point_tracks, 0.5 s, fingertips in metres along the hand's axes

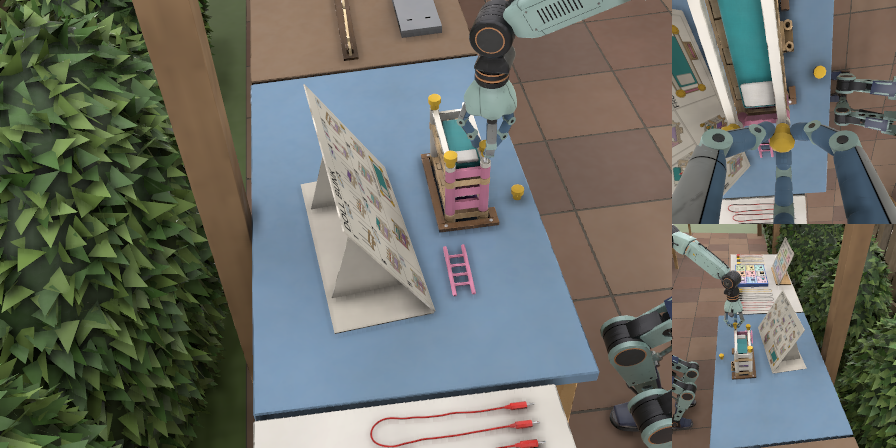R 286 -151 1468, 9 69 72, 85 33 -42, 20, tips 0 -19 146, 14 8 145, -17 9 146. Base. Camera 1164, -10 -70 -71
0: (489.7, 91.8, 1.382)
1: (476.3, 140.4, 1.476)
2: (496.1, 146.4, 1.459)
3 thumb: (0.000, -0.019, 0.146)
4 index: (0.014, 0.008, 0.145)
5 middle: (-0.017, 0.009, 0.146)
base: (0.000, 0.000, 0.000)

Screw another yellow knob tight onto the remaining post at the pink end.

0: (489.8, 97.3, 1.390)
1: (480.1, 146.3, 1.481)
2: (492.5, 150.2, 1.470)
3 thumb: (0.000, -0.008, 0.140)
4 index: (-0.001, 0.000, 0.137)
5 middle: (-0.002, 0.000, 0.138)
